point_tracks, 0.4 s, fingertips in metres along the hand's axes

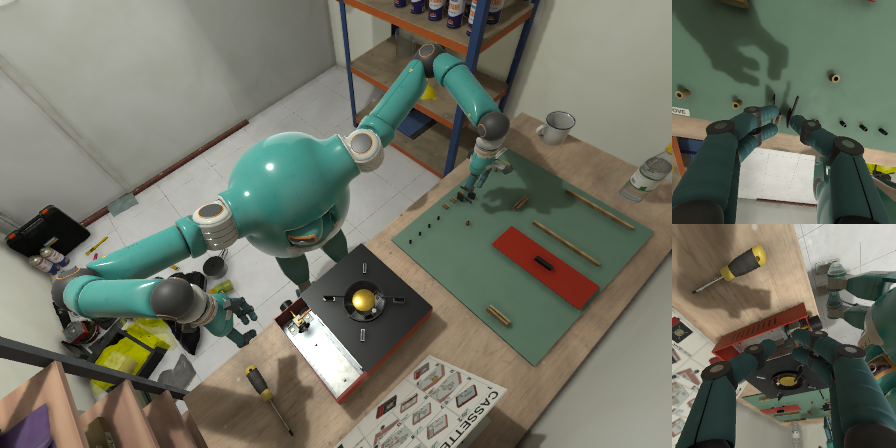R -201 236 806, 38 44 81, -32 -76 56, 17, tips 0 -18 145, 12 17 147, -12 16 146. L 423 -118 1065, 12 54 83, -66 67 -34, 12, tips 0 15 145, 12 -14 147, -12 -14 146. Base. Camera 972, -13 -54 -83
0: (214.4, 312.5, 0.709)
1: (250.1, 332.1, 0.795)
2: (247.2, 317.3, 0.817)
3 thumb: (0.000, -0.018, 0.145)
4 index: (0.012, 0.017, 0.147)
5 middle: (-0.012, 0.016, 0.146)
10: (482.1, 157.2, 0.965)
11: (470.3, 187.8, 1.060)
12: (475.8, 181.2, 1.071)
13 thumb: (0.000, 0.015, 0.145)
14 index: (0.012, -0.014, 0.147)
15 middle: (-0.012, -0.014, 0.146)
base: (0.000, 0.000, 0.000)

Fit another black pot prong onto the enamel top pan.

0: (214.4, 312.5, 0.708)
1: (250.1, 332.2, 0.795)
2: (247.1, 317.2, 0.816)
3 thumb: (0.000, -0.017, 0.145)
4 index: (0.012, 0.018, 0.147)
5 middle: (-0.012, 0.017, 0.146)
10: (484.3, 153.4, 0.980)
11: (472.2, 183.8, 1.074)
12: (477.9, 177.4, 1.085)
14 index: (0.012, -0.013, 0.147)
